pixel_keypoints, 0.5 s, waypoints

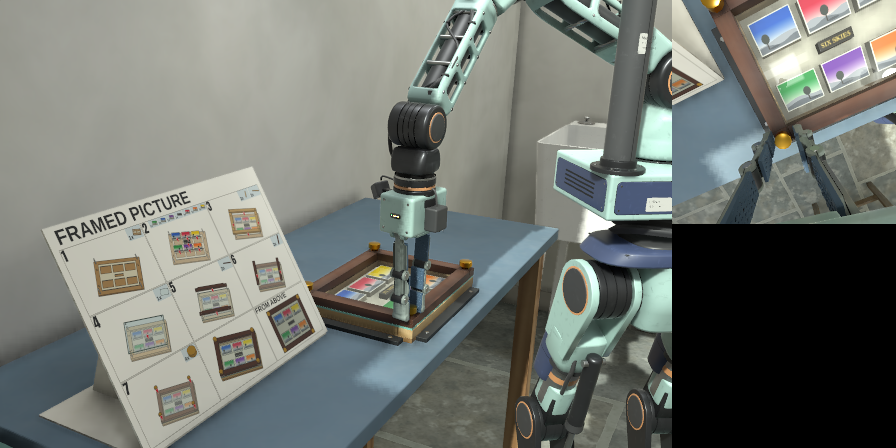R 115 123 1166, -1 96 29, 64 -22 74, 31. Base. Camera 516, 2 -96 -29

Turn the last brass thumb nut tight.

R575508499582625494564607503 B500500500
